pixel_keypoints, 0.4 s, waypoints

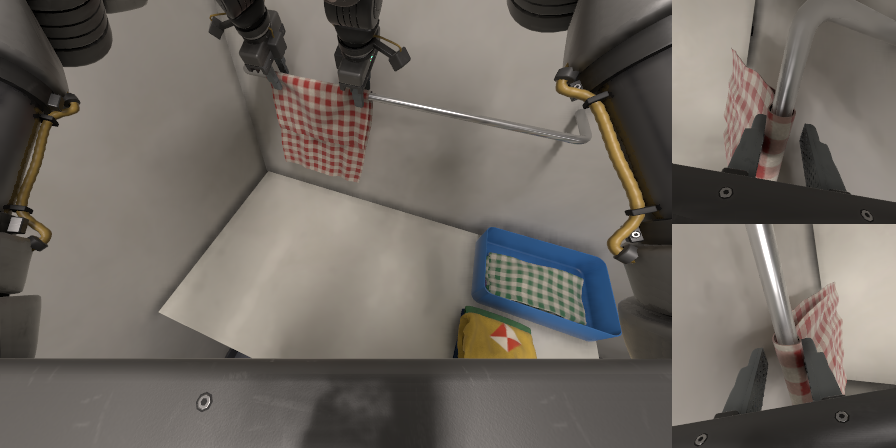R 60 -297 565, 16 18 97, -34 93 -11, 34. L -137 -362 611, 16 18 97, 34 -93 12, 33. Base. Head 0 56. Camera 759, 0 -56 -83

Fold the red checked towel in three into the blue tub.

R522230481529286484522313485 L419205482447263485439287486
